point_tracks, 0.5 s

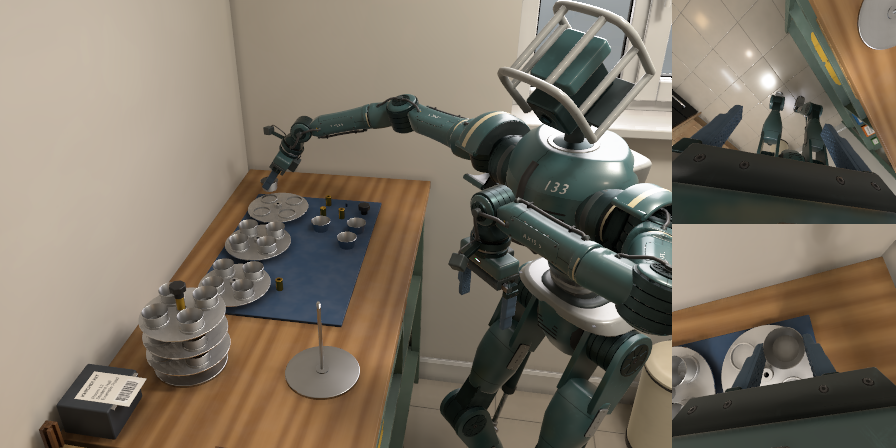R -197 -130 2061, -50 66 56, 23 -52 82, 51. L 273 148 1271, 4 86 51, -46 -44 77, 110. Base. Camera 1021, -4 -86 -51
0: (287.7, 150.7, 1.994)
1: (265.4, 185.3, 2.032)
2: (272.8, 174.1, 2.091)
10: (488.4, 248.7, 1.210)
11: (462.1, 285.3, 1.322)
12: (506.3, 322.8, 1.221)
base: (0.000, 0.000, 0.000)

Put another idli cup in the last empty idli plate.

0: (287.1, 158.9, 2.005)
1: (265.3, 192.6, 2.046)
2: (271.8, 182.5, 2.098)
